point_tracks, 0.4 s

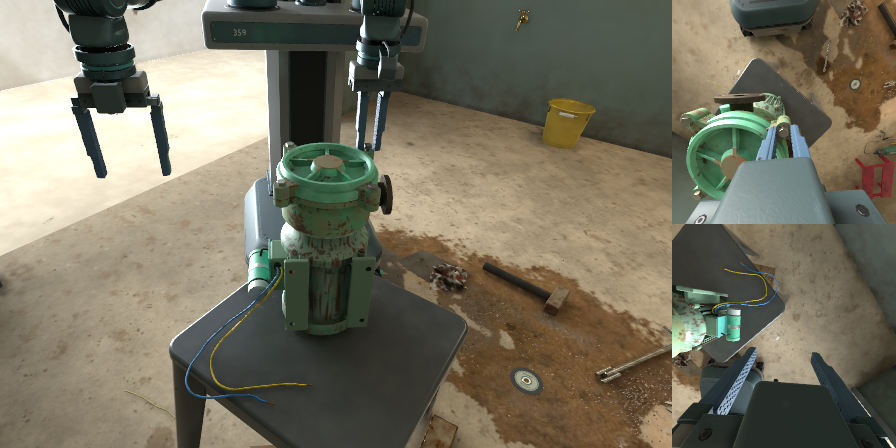R -304 -84 630, -5 82 57, -98 6 -18, 80. L 58 -144 750, -5 82 57, 98 -6 18, 19. Camera 1106, 5 -82 -57
0: (112.8, 86.3, 0.562)
1: (167.8, 165.5, 0.639)
2: (96.5, 168.0, 0.621)
10: (374.9, 73.8, 0.681)
11: (378.0, 142.1, 0.754)
12: (357.0, 142.6, 0.747)

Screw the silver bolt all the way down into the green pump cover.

0: (113.0, 85.9, 0.562)
1: (167.9, 165.1, 0.639)
2: (96.6, 167.6, 0.621)
10: (374.6, 73.8, 0.681)
11: (379.9, 142.0, 0.754)
12: (354.6, 142.7, 0.746)
